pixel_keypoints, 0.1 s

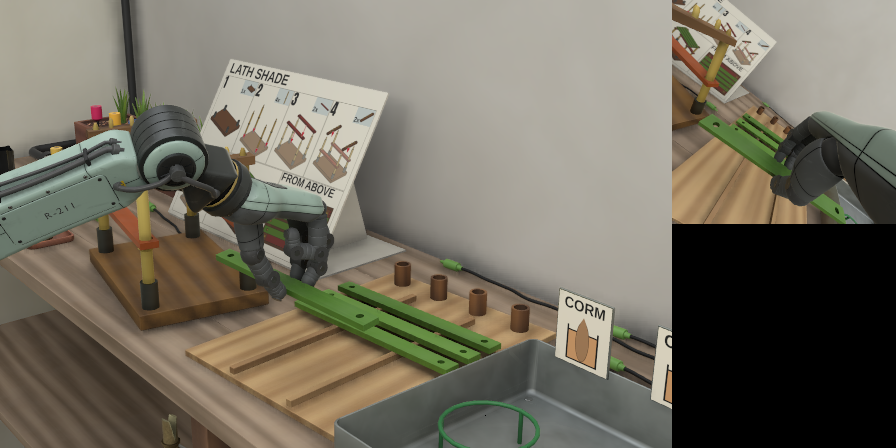R -56 67 1180, 17 88 45, 74 -42 53, 19, tips 20 36 148, 31 74 150, 8 74 150, -13 51 68. Base. Camera 585, -1 -94 -33

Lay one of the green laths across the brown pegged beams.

R420387490441523499456508491t502516495i499492497m499492497r500500500 B500500500
